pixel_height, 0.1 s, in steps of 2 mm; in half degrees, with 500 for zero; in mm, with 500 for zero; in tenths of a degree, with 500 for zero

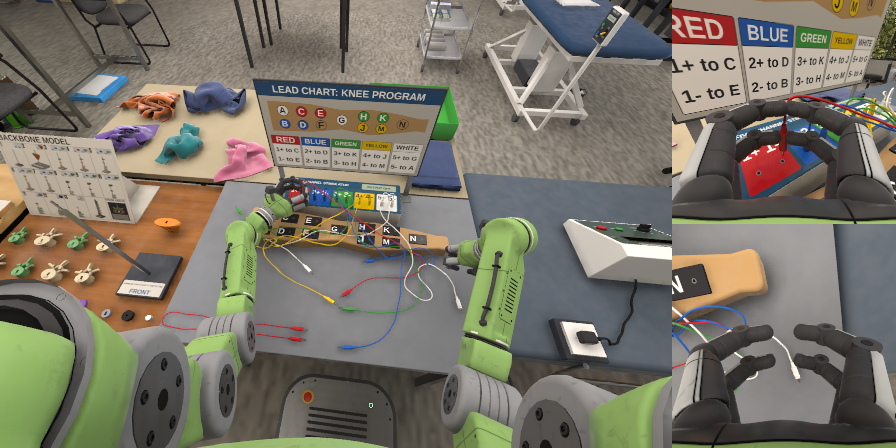R 363 696 347, 8 97 25, 96 0 -29, 19, tips 18 -18 131, 18 18 131, -18 18 130, -18 -18 131. L -110 639 607, 60 1 80, 80 1 -60, 0, tips 18 8 131, 18 -3 130, -18 -10 129, -18 9 129. Base. Camera 1540, 0 82 57, 100 0 0

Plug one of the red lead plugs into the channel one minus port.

R462263422500500500499t500500500i500500500m500500500r500500499 L301184448500499499500t500481485i500525477m500525480r500475480 B500500500
